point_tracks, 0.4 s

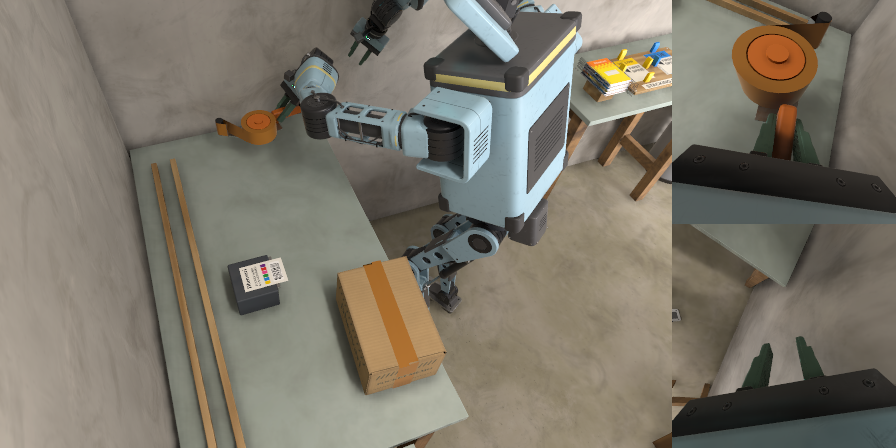R 69 -553 1663, -39 39 83, -79 -60 -10, 34. L -184 -350 1621, -63 70 33, -50 -69 52, 22. Base. Camera 1211, 3 -61 -79
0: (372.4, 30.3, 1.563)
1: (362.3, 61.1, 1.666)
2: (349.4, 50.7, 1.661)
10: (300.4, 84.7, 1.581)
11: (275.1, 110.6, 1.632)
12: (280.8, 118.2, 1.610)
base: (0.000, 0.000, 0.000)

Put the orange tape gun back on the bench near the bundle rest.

0: (372.7, 30.6, 1.563)
1: (362.5, 61.3, 1.666)
2: (349.7, 51.0, 1.661)
10: (299.8, 107.6, 1.645)
11: (276.7, 133.8, 1.689)
12: (279.4, 137.3, 1.679)
